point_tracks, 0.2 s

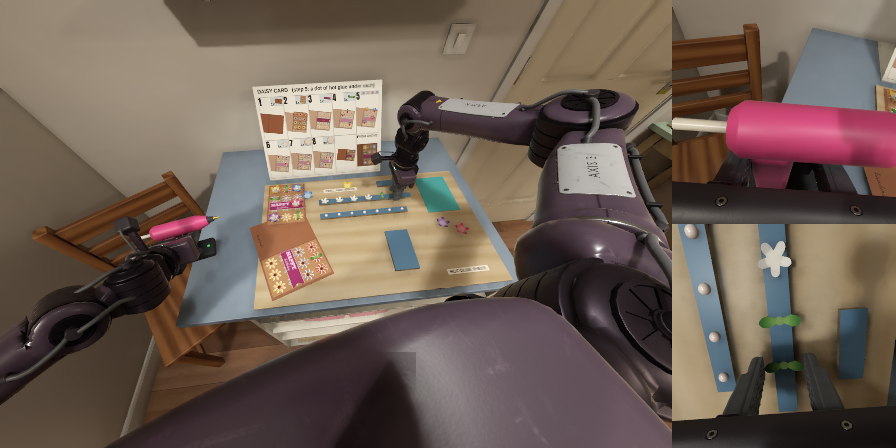R 201 -108 764, 0 57 82, -12 -81 57, 35. L -373 31 543, -29 -33 90, 94 -28 20, 47. Base. Head -23 55. Camera 599, 0 -57 -82
0: (402.8, 163.4, 0.665)
1: (396.1, 197.3, 0.748)
2: (391.8, 185.4, 0.779)
10: (161.1, 259.0, 0.435)
11: (195.8, 231.6, 0.550)
12: (165.9, 239.8, 0.536)
base: (0.000, 0.000, 0.000)
head: (-0.395, 0.959)

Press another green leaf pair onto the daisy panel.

0: (400.5, 163.2, 0.651)
1: (394.3, 197.3, 0.735)
2: (389.3, 186.1, 0.764)
10: (161.0, 259.1, 0.435)
11: (195.5, 231.6, 0.549)
12: (166.0, 239.7, 0.535)
